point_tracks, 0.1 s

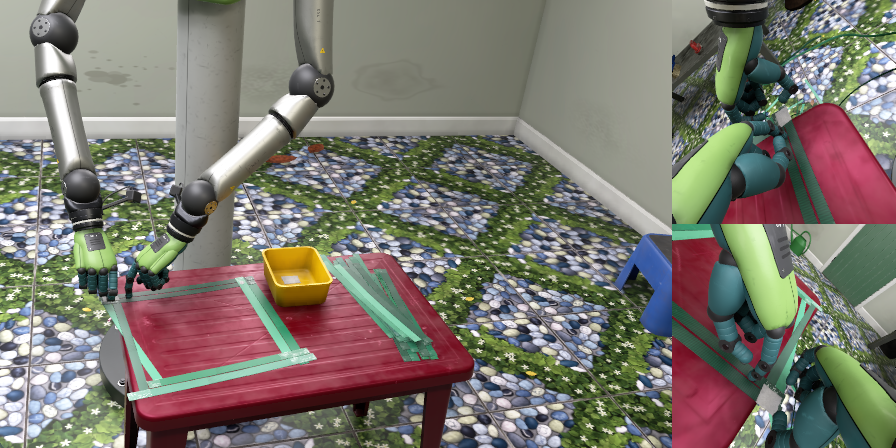R -469 143 1546, -12 87 48, 49 47 -74, 20, tips 17 23 106, 17 71 107, 6 44 75, -10 40 66, -21 39 60. L -366 136 1575, 0 85 52, 88 -26 41, 0, tips 33 -78 94, 30 -106 122, 5 -41 64, -10 -38 59, -22 -37 55. Camera 1397, 11 -88 -47
0: (102.5, 242.6, 1.488)
1: (101.7, 288.1, 1.560)
2: (106.9, 298.6, 1.531)
3: (0.017, 0.023, 0.106)
4: (0.017, 0.071, 0.107)
5: (0.006, 0.044, 0.075)
6: (-0.010, 0.040, 0.066)
7: (-0.021, 0.039, 0.060)
10: (150.3, 239.9, 1.512)
11: (162.6, 287.2, 1.579)
12: (153.3, 290.0, 1.571)
13: (0.033, -0.078, 0.094)
14: (0.030, -0.106, 0.122)
15: (0.005, -0.041, 0.064)
16: (-0.010, -0.038, 0.059)
17: (-0.022, -0.037, 0.055)

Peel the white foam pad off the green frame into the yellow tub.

0: (102.0, 242.8, 1.489)
1: (101.6, 288.2, 1.562)
2: (106.1, 298.8, 1.532)
3: (0.017, 0.022, 0.106)
5: (0.006, 0.043, 0.074)
10: (146.1, 237.6, 1.511)
11: (159.2, 284.9, 1.578)
12: (149.8, 287.8, 1.570)
13: (0.033, -0.078, 0.095)
14: (0.029, -0.107, 0.122)
15: (0.005, -0.040, 0.064)
